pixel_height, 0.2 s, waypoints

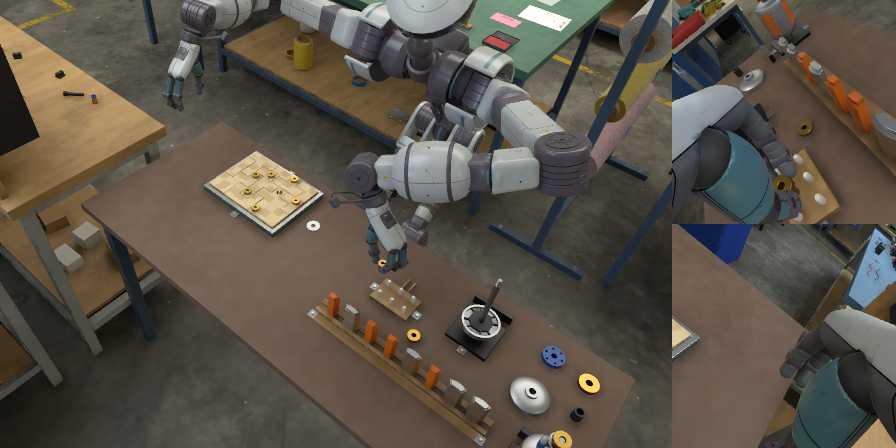R -407 1037 1479, 0 100 0, -50 0 -86, 79, tips 21 8 153, 30 108 155, 6 107 155. L 187 1103 887, 0 100 -1, -69 1 72, 14, tips 21 -39 153, 30 -72 155, 6 -74 155. Base. Camera 1243, 4 73 68, 100 -6 0

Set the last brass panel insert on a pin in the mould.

R188096206500500500501t500500500i500500500m500500500 L363245139501510500486t501490498i500507498m500503499 B500500500
